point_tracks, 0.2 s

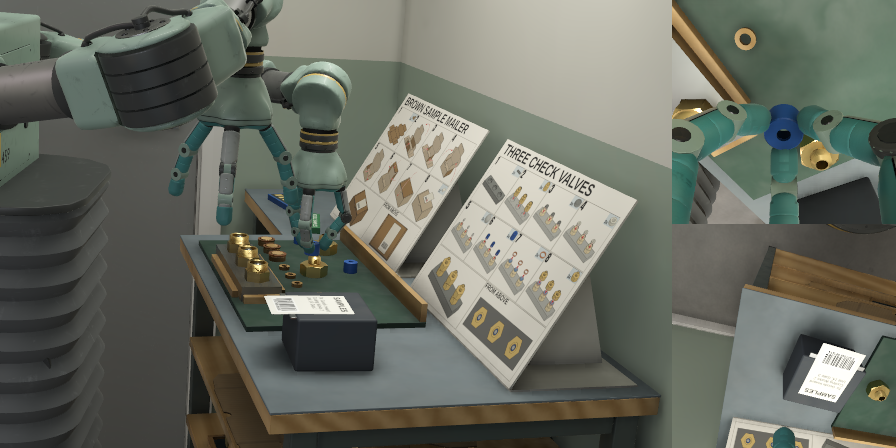R -127 -32 1351, -8 97 25, 0 -25 97, 142, tips 0 -82 147, 71 41 147, -71 41 147. L -37 28 1771, -7 97 25, 97 0 26, 19, tips 0 18 146, 16 -9 146, -15 -8 146. Base. Camera 572, 7 -97 -25
0: (235.3, 97.5, 1.321)
1: (223.5, 212.6, 1.273)
2: (235.6, 181.8, 1.430)
3: (0.000, -0.082, 0.147)
4: (0.071, 0.041, 0.147)
5: (-0.071, 0.041, 0.147)
10: (316.2, 166.5, 1.741)
11: (323.5, 240.8, 1.776)
12: (299.4, 240.9, 1.766)
13: (0.000, 0.018, 0.146)
14: (0.016, -0.009, 0.146)
15: (-0.015, -0.008, 0.146)
base: (0.000, 0.000, 0.000)

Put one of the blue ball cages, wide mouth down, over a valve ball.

0: (235.4, 97.5, 1.321)
1: (223.6, 212.5, 1.273)
2: (235.7, 181.9, 1.430)
10: (287.5, 148.7, 1.794)
11: (290.1, 221.1, 1.827)
12: (275.6, 221.0, 1.820)
13: (0.000, 0.010, 0.143)
14: (0.006, -0.003, 0.141)
15: (-0.004, -0.003, 0.141)
